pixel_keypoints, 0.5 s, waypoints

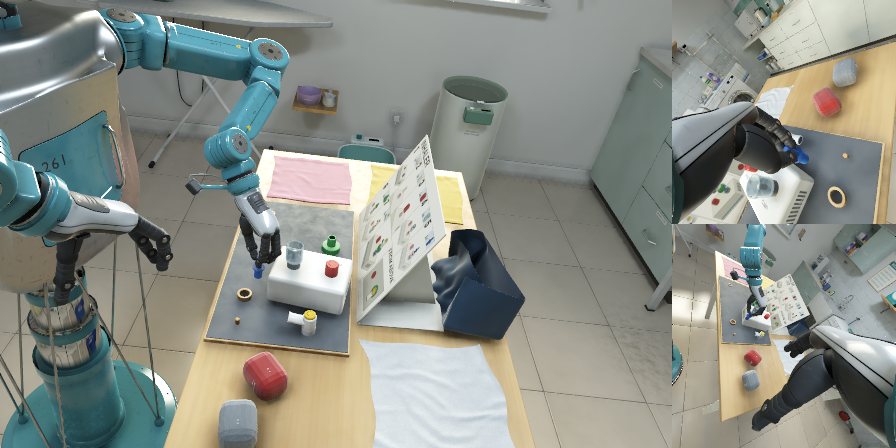R -272 63 657, -10 80 59, 74 -34 58, 96, tips 15 -12 123, 21 106 124, 4 106 125. L -155 66 1087, -11 81 58, -77 -43 46, 3, tips 16 -38 124, 24 -56 125, 6 -57 125. Camera 871, 10 -80 -59

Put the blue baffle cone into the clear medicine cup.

R261452500t500500500i500500500 L462419532455491529461495533t501491497i499505498m500505498
